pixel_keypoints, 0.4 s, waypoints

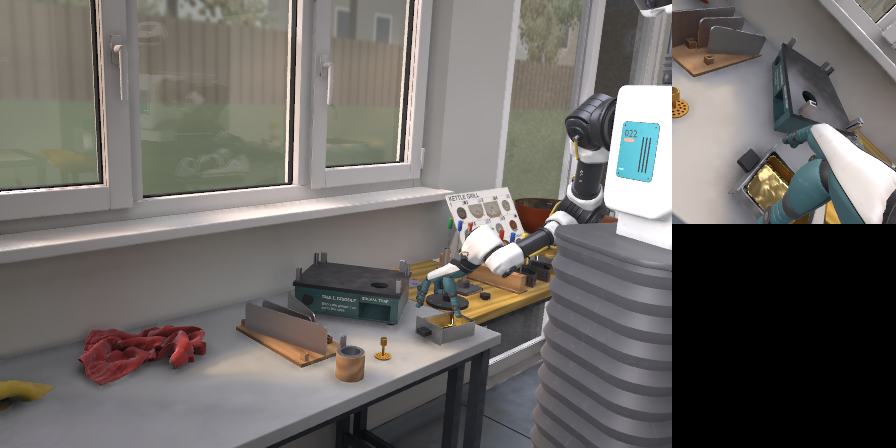R 270 221 1565, -4 98 21, -75 -17 64, 96, tips 15 -12 123, 24 103 125, 7 106 125, -10 40 66, -22 39 60. Base. Camera 1394, 4 -97 -22

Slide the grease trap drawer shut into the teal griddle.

R590556476612627488566621459t500500500i500502499m500501500r500500500l500500500 B500500500
